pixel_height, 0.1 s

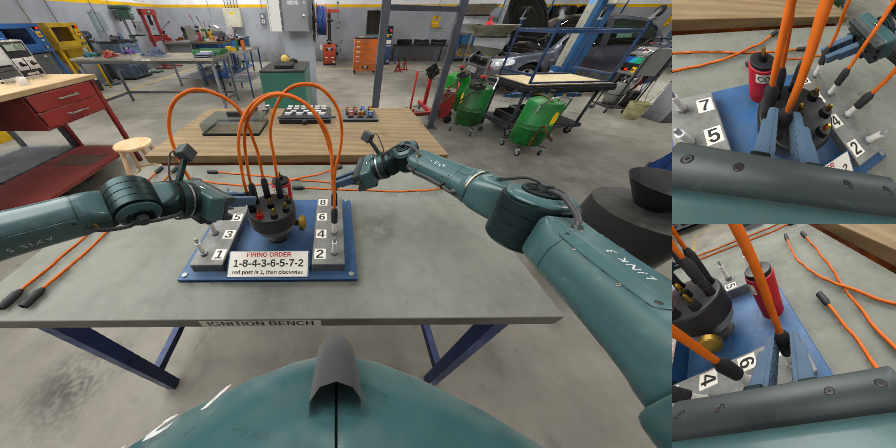R 2 355 567, -85 49 21, 24 0 97, 15. L -208 310 426, 49 50 71, 82 0 -57, 15. Base. Head 0 43. Camera 468, 0 68 74, 100 0 0

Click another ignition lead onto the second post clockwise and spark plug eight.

R335189086497500495485 L250207129491500502485 B500500500 E500500
